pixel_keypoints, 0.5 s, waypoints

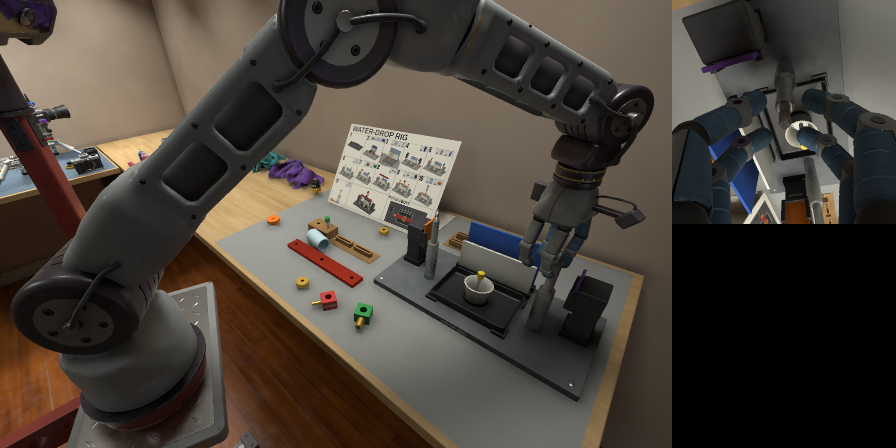R 373 64 540, 7 85 52, -85 32 -42, 28, tips 18 -21 146, 18 23 146, -18 19 147, -18 -19 146. Base. Camera 1291, -6 -85 -52

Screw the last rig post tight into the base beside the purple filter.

R730469472699550491716573458t500501500i500499500m500501500r500499500 B500500500
